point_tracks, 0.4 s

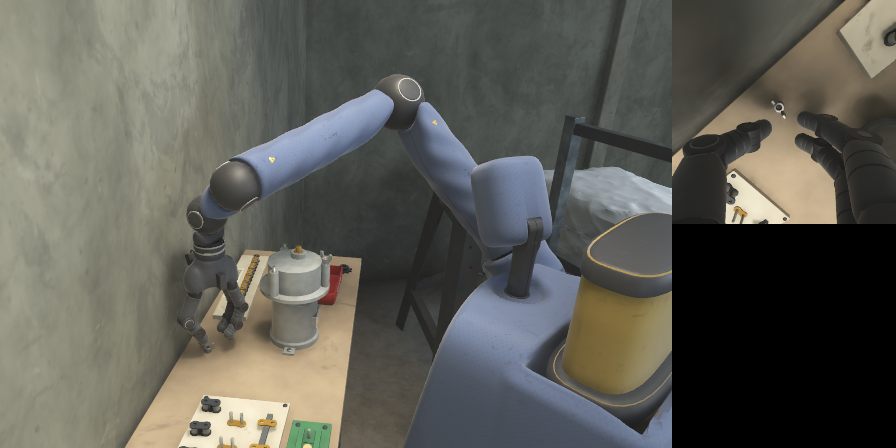R -255 224 1112, -4 92 38, 75 -23 62, 30, tips 0 -27 177, 15 26 178, -15 25 178. Base. Camera 695, 4 -92 -38
0: (210.3, 279.4, 1.066)
1: (202.5, 334.2, 1.096)
2: (223.7, 325.9, 1.127)
3: (0.000, -0.027, 0.177)
4: (0.015, 0.026, 0.178)
5: (-0.015, 0.025, 0.178)
base: (0.000, 0.000, 0.000)

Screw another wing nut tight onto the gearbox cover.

0: (210.7, 286.0, 1.071)
1: (202.6, 340.1, 1.102)
2: (224.4, 332.1, 1.132)
5: (-0.015, 0.026, 0.178)
